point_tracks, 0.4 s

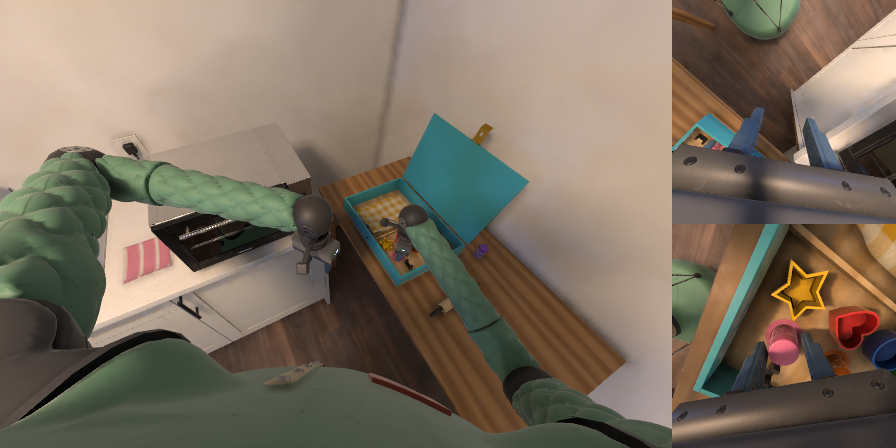R 240 109 936, 0 60 80, 31 -76 57, 43. L -49 109 679, 0 60 80, -89 -37 28, 50. Base. Camera 872, 0 -60 -80
0: (405.6, 233.7, 0.841)
1: (397.0, 258.7, 0.918)
2: (399.8, 245.1, 0.954)
10: (314.1, 238.7, 0.583)
11: (306.3, 257.6, 0.689)
12: (328.4, 268.2, 0.669)
base: (0.000, 0.000, 0.000)

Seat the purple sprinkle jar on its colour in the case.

0: (405.8, 233.6, 0.839)
1: (397.3, 258.5, 0.917)
2: (400.0, 245.3, 0.952)
10: (314.0, 238.8, 0.583)
11: (306.3, 257.6, 0.689)
12: (328.4, 268.2, 0.669)
